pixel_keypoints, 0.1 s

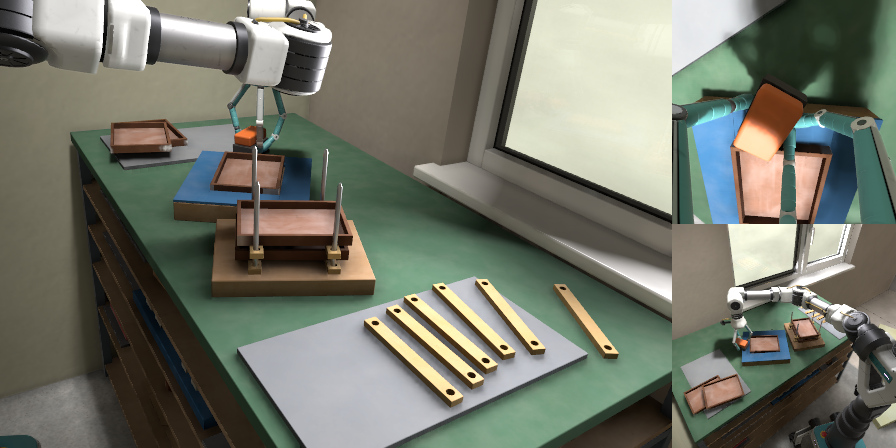R -179 -174 1298, -12 91 41, 90 27 -35, 35, tips 0 -44 198, 4 12 194, -8 13 195. Base. Camera 1290, 8 -89 -44

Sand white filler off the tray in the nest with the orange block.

R429307502418382499432388503t500539490i500478495m499474495 B500500500
